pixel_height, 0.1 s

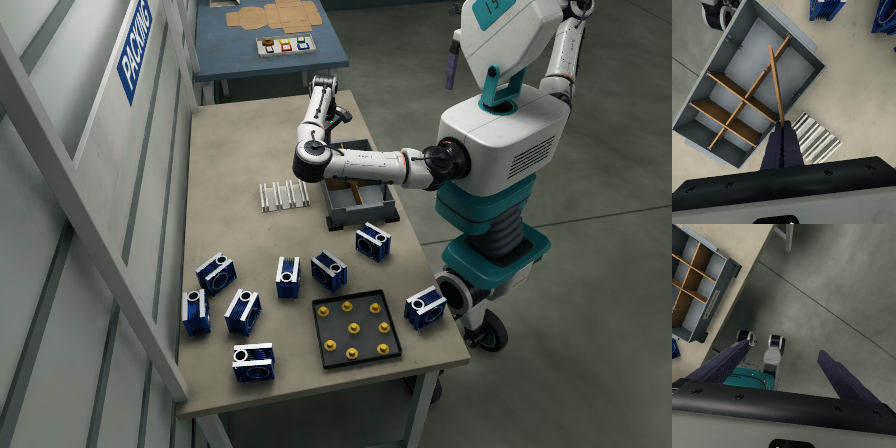R 409 710 1397, 0 100 0, 81 0 58, 128. L -50 877 1190, -4 100 2, -53 0 -85, 3. Base. Camera 1038, -1 70 72, 100 1 0

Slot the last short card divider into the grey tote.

R463078329500500500500 L333163160500458501497 B500500500
